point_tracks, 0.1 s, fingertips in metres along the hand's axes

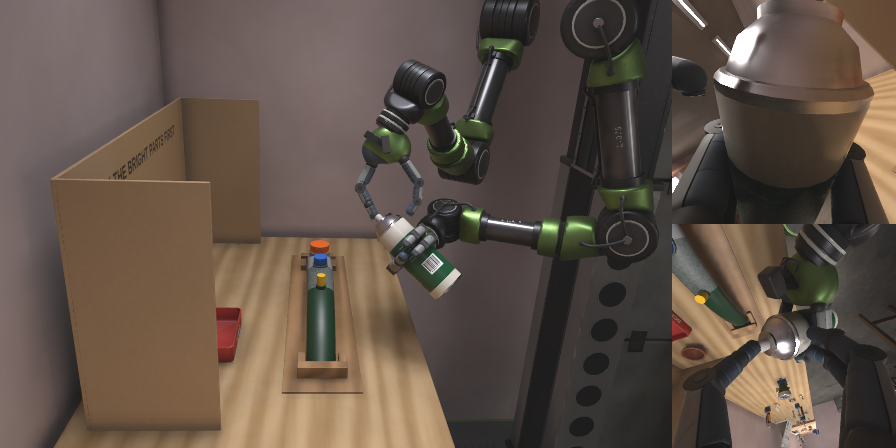R 105 -28 1040, 9 100 3, 99 -9 -12, 51, tips 0 -35 146, 12 33 146, -12 33 147. L 127 50 983, -26 2 -97, -67 72 19, 4, tips 0 12 142, 12 -10 143, -12 -9 143. Base. Camera 609, 4 -94 -35
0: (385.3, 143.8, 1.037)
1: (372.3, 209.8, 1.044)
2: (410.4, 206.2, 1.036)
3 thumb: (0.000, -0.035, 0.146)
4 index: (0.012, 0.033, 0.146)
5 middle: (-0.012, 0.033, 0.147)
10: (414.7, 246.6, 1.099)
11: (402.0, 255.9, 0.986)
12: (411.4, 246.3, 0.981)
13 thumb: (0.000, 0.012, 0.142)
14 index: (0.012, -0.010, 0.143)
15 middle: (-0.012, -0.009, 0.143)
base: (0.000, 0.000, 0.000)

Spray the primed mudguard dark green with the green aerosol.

0: (383.2, 137.1, 1.074)
1: (376.0, 200.6, 1.079)
2: (404.7, 197.3, 1.072)
3 thumb: (0.000, -0.025, 0.144)
10: (408.7, 233.0, 1.134)
11: (397.1, 239.1, 1.020)
12: (404.6, 231.1, 1.016)
13 thumb: (0.000, -0.005, 0.134)
14 index: (0.012, -0.004, 0.142)
15 middle: (-0.012, -0.001, 0.140)
